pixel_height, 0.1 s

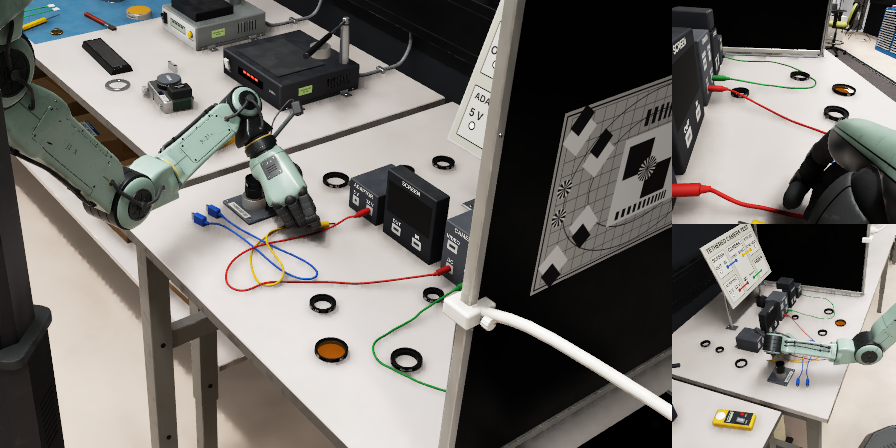R 9 1076 1646, 49 86 9, 20 -1 -98, 10, tips 22 36 129, 23 77 131, 8 52 89, -13 49 80. Base. Camera 1098, 3 55 83, 100 -5 0

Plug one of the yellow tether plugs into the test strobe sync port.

R318218019500515501501t500500500i500500500m500500500r500500500 B500500500
